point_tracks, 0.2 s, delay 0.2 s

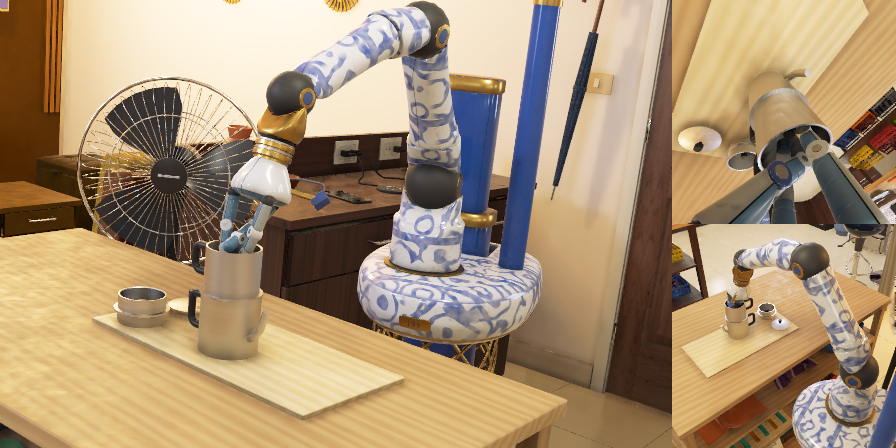R -141 49 1397, -30 95 -5, -52 -21 -83, 32, tips 0 34 130, 15 12 156, -16 9 156. Base. Camera 512, 10 -97 -22
0: (263.6, 178.6, 1.403)
1: (249.6, 259.1, 1.419)
2: (228.3, 252.8, 1.375)
3: (0.000, 0.034, 0.130)
4: (0.015, 0.012, 0.156)
5: (-0.016, 0.009, 0.156)
base: (0.000, 0.000, 0.000)

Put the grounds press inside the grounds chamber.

0: (263.7, 180.4, 1.406)
1: (249.6, 260.6, 1.421)
2: (228.7, 254.5, 1.379)
4: (0.014, 0.013, 0.156)
5: (-0.015, 0.008, 0.156)
